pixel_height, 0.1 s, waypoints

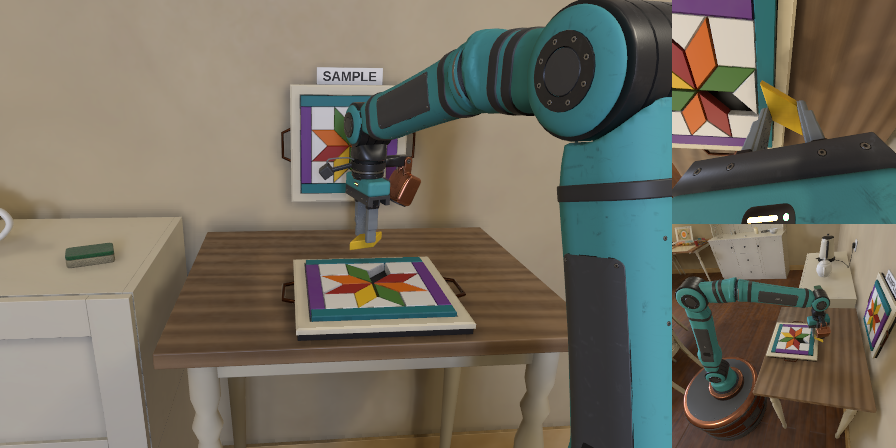R 66 343 981, 0 100 0, -39 -1 92, 37. Base. Camera 424, 0 31 95, 100 -1 0

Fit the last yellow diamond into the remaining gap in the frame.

R375248073499457500490 B500500500
